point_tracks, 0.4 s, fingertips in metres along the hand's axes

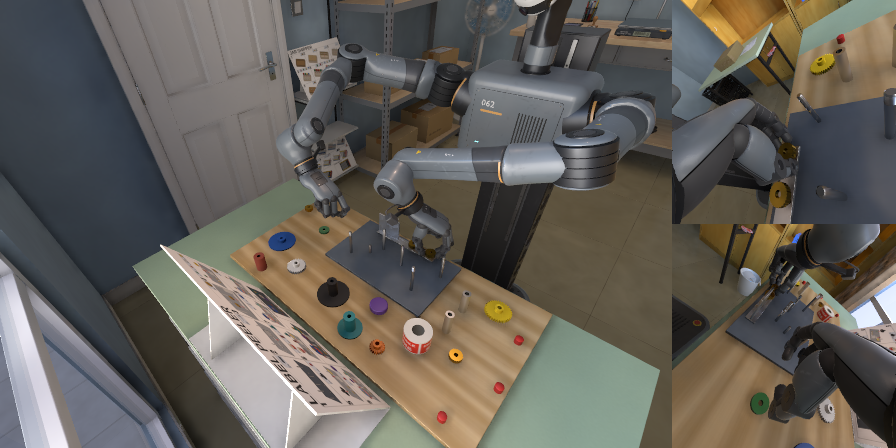R -16 -28 943, 6 77 64, 68 44 -59, 21, tips 17 20 107, 26 73 108, 6 44 74, -13 40 66. L 242 70 859, 7 77 63, -98 -7 19, 24, tips 17 -27 124, 25 -68 125, 6 -66 125, -14 -42 56. Base. Camera 662, -6 -77 -64
0: (325.9, 176.8, 0.866)
1: (324.4, 210.1, 0.955)
2: (334.2, 216.2, 0.931)
3 thumb: (0.017, 0.020, 0.107)
4 index: (0.026, 0.073, 0.108)
5 middle: (0.006, 0.044, 0.074)
6 ring: (-0.013, 0.040, 0.066)
10: (435.0, 213.3, 0.783)
11: (420.5, 249.3, 0.864)
12: (438.1, 250.8, 0.855)
13 thumb: (0.017, -0.027, 0.124)
14 index: (0.025, -0.068, 0.125)
15 middle: (0.006, -0.066, 0.125)
16 ring: (-0.014, -0.042, 0.056)
base: (0.000, 0.000, 0.000)

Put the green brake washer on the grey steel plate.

0: (322.6, 181.8, 0.880)
1: (321.1, 213.6, 0.971)
2: (330.8, 221.0, 0.943)
3 thumb: (0.017, 0.018, 0.107)
4 index: (0.027, 0.075, 0.109)
5 middle: (0.006, 0.044, 0.075)
6 ring: (-0.013, 0.040, 0.067)
10: (435.5, 214.0, 0.783)
11: (421.9, 254.6, 0.850)
12: (437.0, 246.9, 0.868)
13 thumb: (0.018, -0.023, 0.124)
14 index: (0.026, -0.070, 0.125)
15 middle: (0.006, -0.071, 0.125)
16 ring: (-0.014, -0.041, 0.061)
